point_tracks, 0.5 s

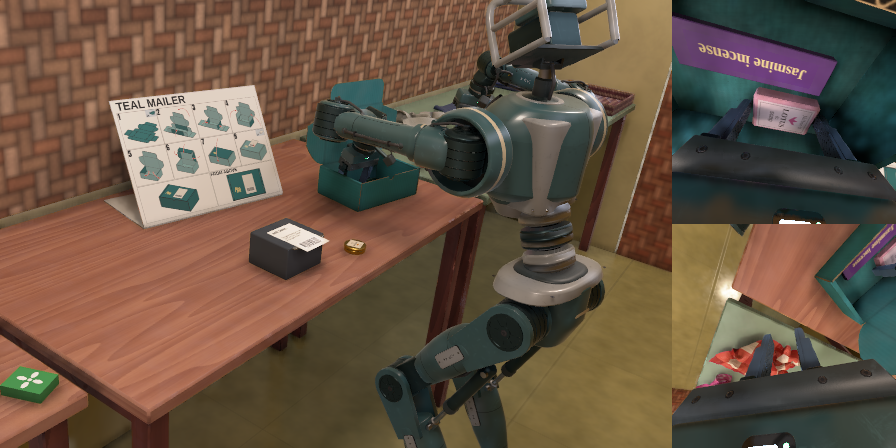R 357 -256 1981, -27 81 51, -95 -15 -26, 30. L 40 -108 1960, -27 79 55, -71 22 -67, 88. Base. Camera 723, 10 -91 -41
0: (477.9, 93.7, 1.919)
1: (469.8, 134.0, 1.988)
2: (453.6, 130.6, 1.974)
10: (361.9, 148.0, 1.894)
11: (335.6, 188.1, 1.924)
12: (362.5, 180.9, 1.996)
base: (0.000, 0.000, 0.000)

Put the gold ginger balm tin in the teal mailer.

0: (477.9, 93.7, 1.919)
1: (469.8, 134.0, 1.988)
2: (453.7, 130.6, 1.974)
10: (363.6, 140.4, 1.883)
11: (337.0, 180.7, 1.914)
12: (364.0, 173.7, 1.986)
